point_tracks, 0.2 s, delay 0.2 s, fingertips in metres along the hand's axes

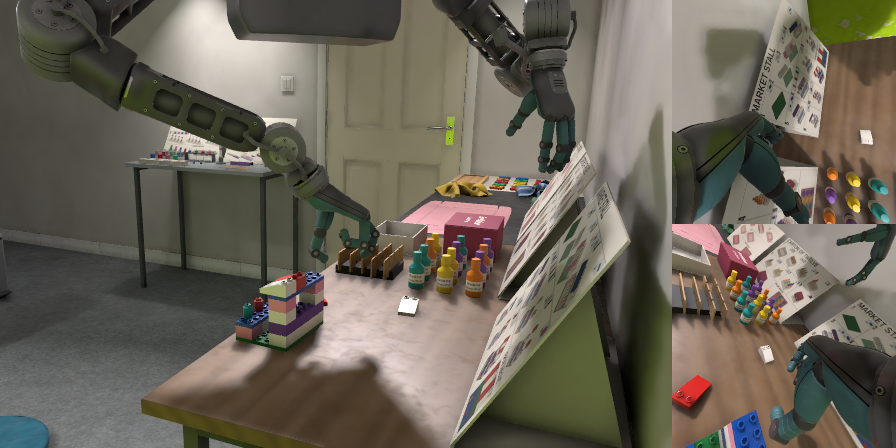R 15 61 942, 1 98 21, 96 -7 26, 36, tips 15 11 113, 15 82 113, 6 43 74, -10 40 66. L 346 -138 993, -17 77 62, -30 -64 71, 96, tips 15 12 123, 21 -106 124, 4 -106 125, -13 -107 122. Base. Camera 390, 2 -97 -22
0: (343.1, 188.9, 0.916)
1: (327.6, 259.9, 0.934)
2: (359.3, 257.1, 0.949)
3 thumb: (0.015, 0.011, 0.113)
4 index: (0.015, 0.082, 0.113)
5 middle: (0.006, 0.043, 0.074)
6 ring: (-0.010, 0.040, 0.066)
10: (555.1, 85.2, 0.919)
11: (510.4, 129.8, 1.035)
12: (545.5, 164.8, 0.952)
13 thumb: (0.015, 0.012, 0.123)
14 index: (0.021, -0.106, 0.124)
15 middle: (0.004, -0.106, 0.125)
16 ring: (-0.013, -0.107, 0.122)
base: (0.000, 0.000, 0.000)

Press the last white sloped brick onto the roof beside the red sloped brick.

0: (377.3, 186.9, 0.946)
1: (368.0, 257.4, 0.958)
2: (389.0, 249.4, 0.997)
10: (555.4, 85.2, 0.919)
11: (510.6, 129.8, 1.034)
12: (545.6, 164.8, 0.952)
